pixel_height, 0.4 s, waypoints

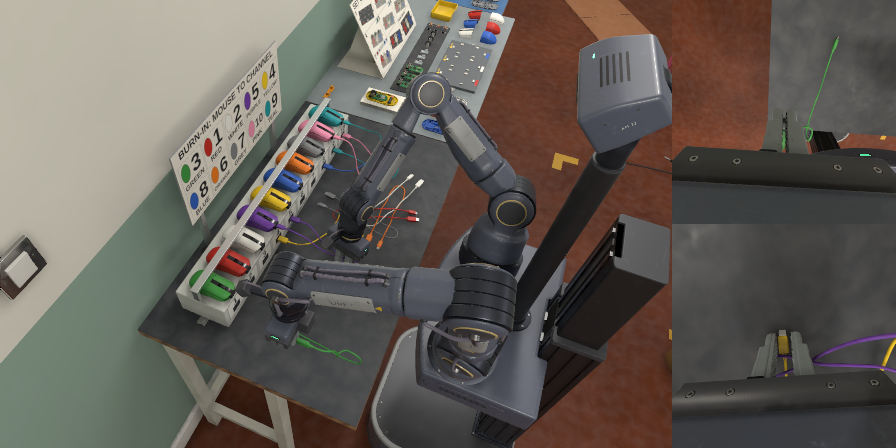R 40 1171 759, -14 97 -18, -78 0 62, 16. L -69 940 440, -1 100 0, 40 1 92, 3. Base. Camera 1187, 2 79 61, 100 -2 0

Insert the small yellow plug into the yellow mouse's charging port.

R343263015500500500500 L291336247500500500497 B500500500
